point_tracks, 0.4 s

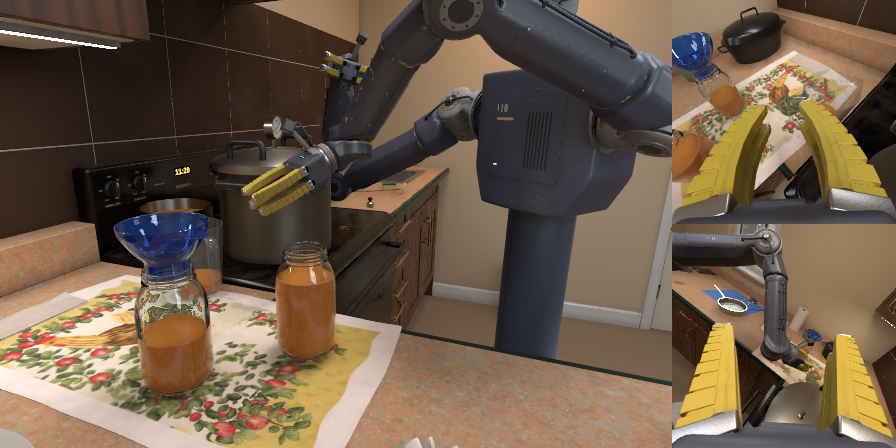R 43 -367 1020, 8 33 -94, -95 -25 -17, 110. L -158 -42 814, -79 53 -30, -47 -23 85, 40. Camera 374, 0 -97 -26
0: (347.6, 70.7, 1.133)
1: (378.3, 78.5, 1.031)
2: (327.0, 61.5, 1.009)
10: (303.7, 170.2, 0.850)
11: (247.9, 198.2, 0.840)
12: (257.5, 203.9, 0.789)

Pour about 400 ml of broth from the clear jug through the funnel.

done
